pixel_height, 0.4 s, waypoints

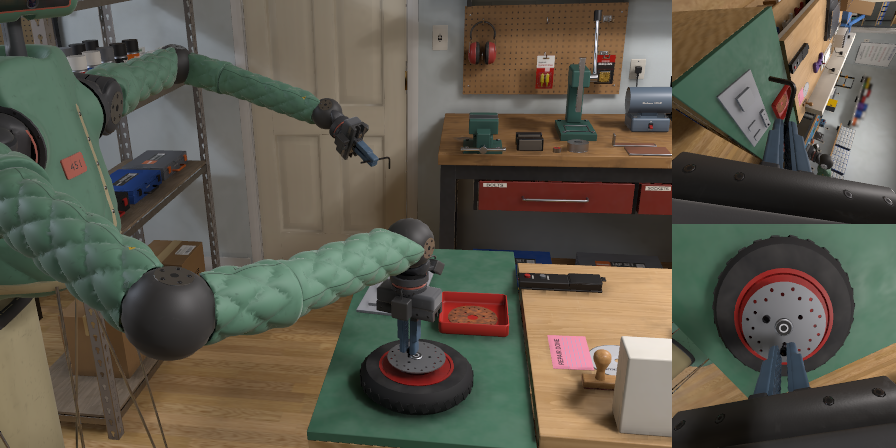R 110 709 1165, 0 100 0, 88 0 -48, 9. L 78 557 1872, 58 48 -66, 25 -87 -42, 4. Base. Camera 809, -1 37 93, 100 4 0

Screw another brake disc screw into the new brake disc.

R408346099500496500491 L372159252500500500496 B500500500
